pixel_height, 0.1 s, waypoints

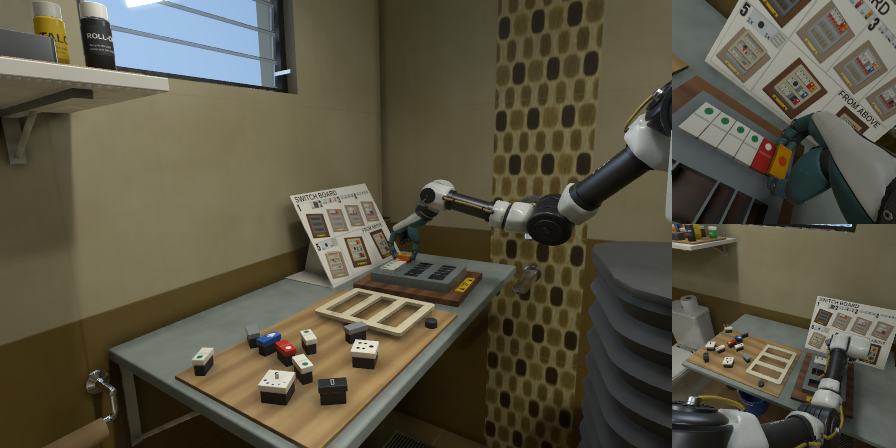R 199 327 1193, -2 100 -2, -83 -1 56, 41, tips 15 18 124, 24 74 125, 6 74 126, -10 43 56, -22 42 51. Base. Camera 393, -1 18 98, 100 4 0

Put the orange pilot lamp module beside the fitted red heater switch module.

R403252072500499500506t500496500i500504500m500504500r500499501l501500500 B500499499
